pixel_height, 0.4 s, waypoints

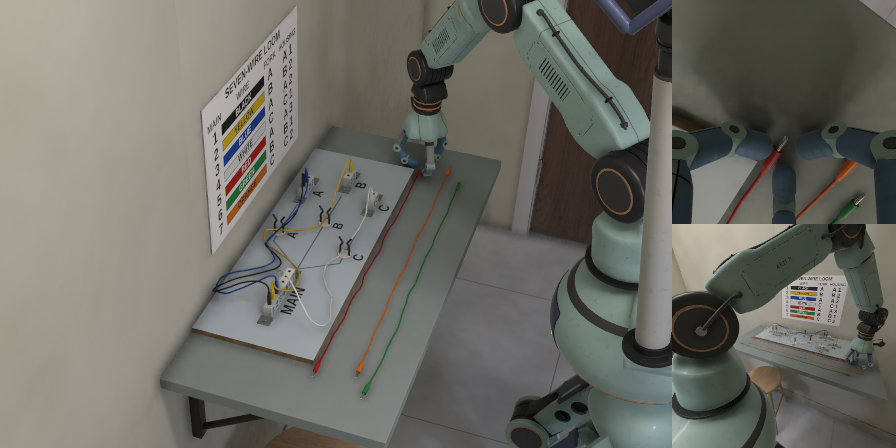R 209 1246 1828, 1 100 -1, 94 -1 -34, 20, tips 0 -18 132, 16 9 132, -15 9 133. Base. Camera 1254, 1 61 79, 100 -2 0

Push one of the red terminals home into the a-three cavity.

R421171000500500500501t500499500i500500500m500500500 B500500500
